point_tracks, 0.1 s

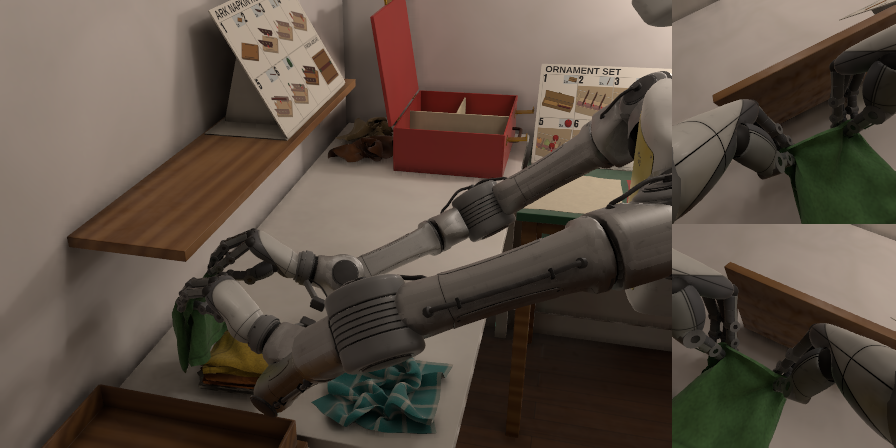R -219 84 1411, -92 35 15, -38 -85 -36, 1, tips 16 38 134, 26 54 136, 7 57 138, -11 52 132. L -246 130 1322, -78 12 61, 37 88 30, 0, tips 17 -40 133, 27 -56 136, 5 -57 138, -11 -52 131. Base. Camera 888, -4 -89 -45
0: (275.7, 246.1, 1.393)
1: (218.8, 273.5, 1.415)
2: (213.8, 263.9, 1.408)
3: (0.016, 0.038, 0.134)
4: (0.026, 0.054, 0.136)
5: (0.007, 0.057, 0.138)
6: (-0.011, 0.052, 0.132)
10: (241.5, 294.5, 1.248)
11: (194.8, 303.5, 1.325)
12: (189.9, 293.6, 1.319)
13: (0.017, -0.040, 0.133)
14: (0.027, -0.056, 0.136)
15: (0.005, -0.057, 0.138)
16: (-0.011, -0.052, 0.131)
base: (0.000, 0.000, 0.000)

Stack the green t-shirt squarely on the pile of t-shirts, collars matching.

0: (284.7, 246.6, 1.389)
1: (228.8, 276.3, 1.411)
2: (223.7, 267.4, 1.404)
3: (0.022, 0.079, 0.112)
4: (0.017, 0.028, 0.122)
5: (0.005, 0.039, 0.128)
6: (-0.011, 0.052, 0.131)
10: (251.6, 295.2, 1.243)
11: (205.7, 307.0, 1.321)
12: (200.3, 296.9, 1.316)
13: (0.022, -0.079, 0.112)
14: (0.018, -0.029, 0.122)
15: (0.005, -0.039, 0.128)
